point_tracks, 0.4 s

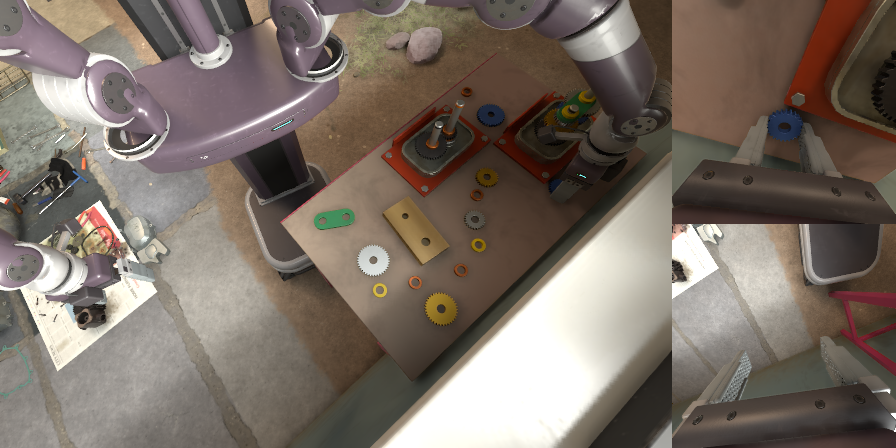R -436 127 621, 8 33 94, 91 -42 7, 94. L 487 -78 642, 19 41 89, 64 -74 20, 43. Base. Camera 1453, -8 -33 -94
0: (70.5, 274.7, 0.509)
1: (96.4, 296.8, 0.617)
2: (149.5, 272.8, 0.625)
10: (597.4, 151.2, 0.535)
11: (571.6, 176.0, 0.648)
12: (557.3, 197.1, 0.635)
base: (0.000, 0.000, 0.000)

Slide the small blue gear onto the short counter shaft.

0: (70.5, 274.7, 0.509)
1: (96.5, 296.8, 0.617)
2: (149.5, 272.8, 0.625)
10: (591.9, 131.7, 0.504)
11: (565.6, 164.7, 0.615)
12: (549.5, 181.0, 0.606)
